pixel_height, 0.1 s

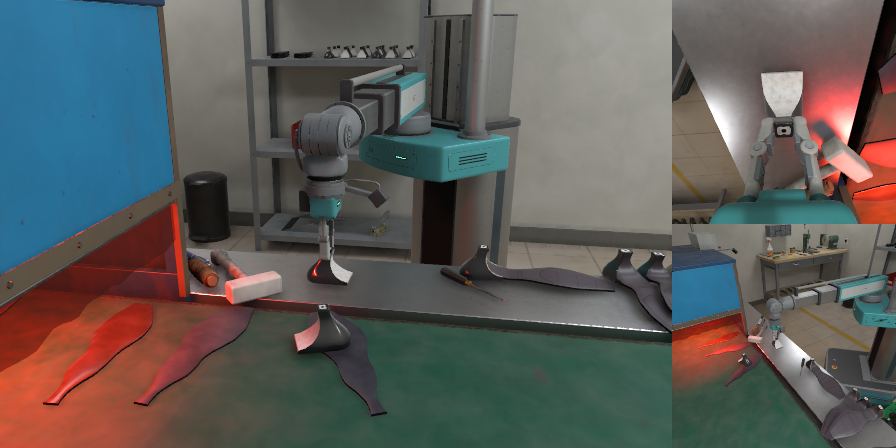R -19 354 921, 0 100 -1, -23 0 -97, 15. Camera 407, 0 32 95, 100 1 0

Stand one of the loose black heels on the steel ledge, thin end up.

R326250051501500500529
